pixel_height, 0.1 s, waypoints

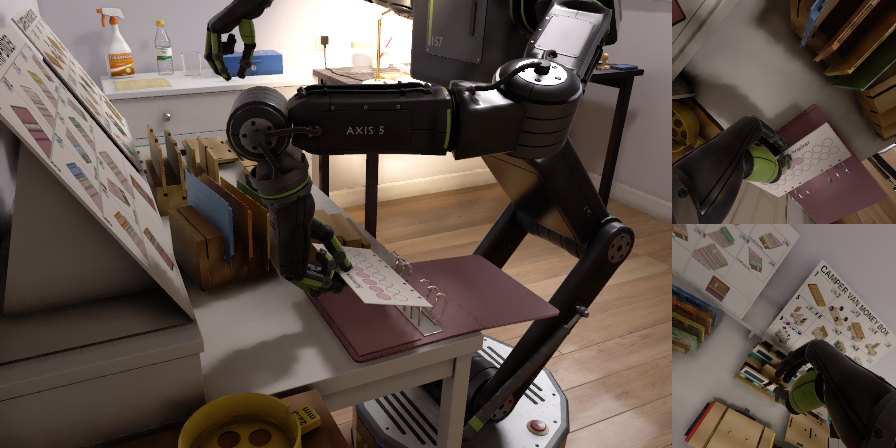R -191 171 1077, 0 100 0, -92 0 -39, 12, tips 15 34 124, 23 60 126, 6 61 125, -10 40 66, -21 39 59. L 9 342 632, 76 57 31, 52 -82 22, 0, tips 16 -46 122, 20 -57 125, 3 -57 126, -10 -40 66, -22 -39 59. Base. Camera 418, 0 41 91, 100 0 0

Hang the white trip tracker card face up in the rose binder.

R233071247499499501499t500501500i499500500m500500500r500500500l500500500 L342280055503500495500t502486494i500509497m500503499r500500499l500500501 B500500500
